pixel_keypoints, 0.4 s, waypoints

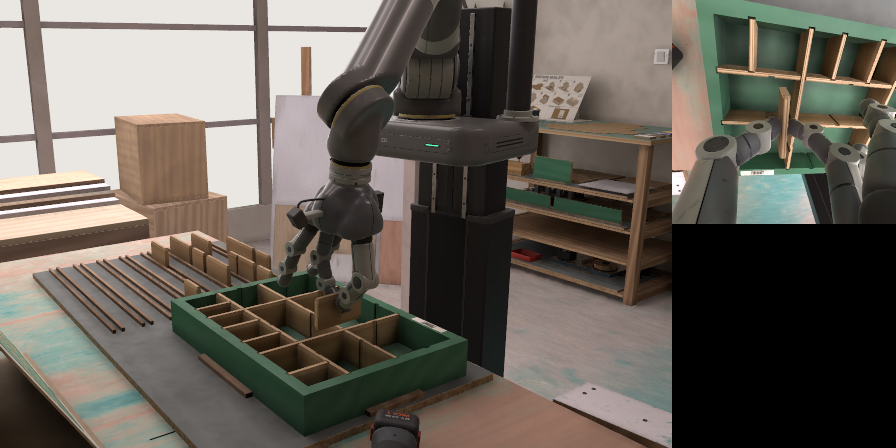R 4 104 1029, -8 94 34, -63 -32 71, 2, tips 0 -14 175, 30 95 176, 0 11 177, -30 102 174. Base. Camera 502, 0 -97 -25

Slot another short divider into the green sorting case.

R511510489507629490501621488t500525487i500500500m500462476r500507495 B500500500
